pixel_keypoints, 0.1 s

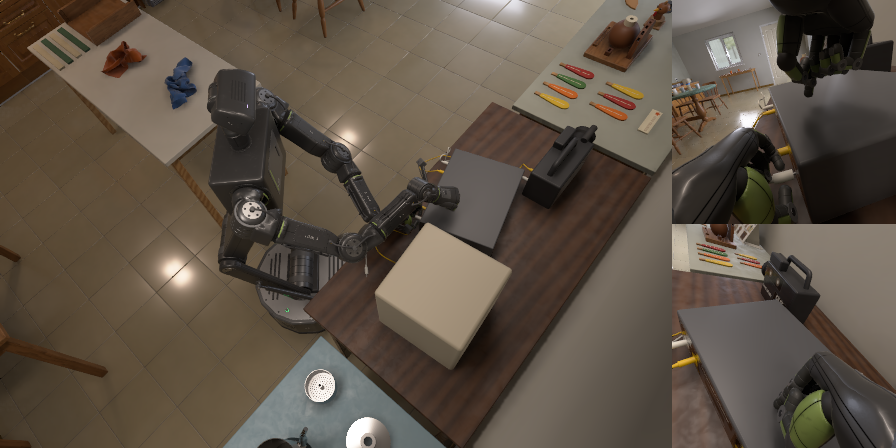R 394 -85 1568, 12 25 96, 99 -9 -10, 0, tips 21 44 80, 17 47 124, 6 44 75, -10 41 66, -22 39 60. L 318 -19 1651, 63 34 70, -35 93 -13, 9, tips 15 -29 106, 18 -63 108, 7 -44 65, -10 -42 58, -22 -40 52. Base. Camera 1501, -14 -48 -87

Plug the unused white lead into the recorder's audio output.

R611447500604464500610463500t500500500i500501500m500500500r500500500l500500501 L563473505581494501582488500t501501500i499499499m500501506r500501504l500500503 B500500500
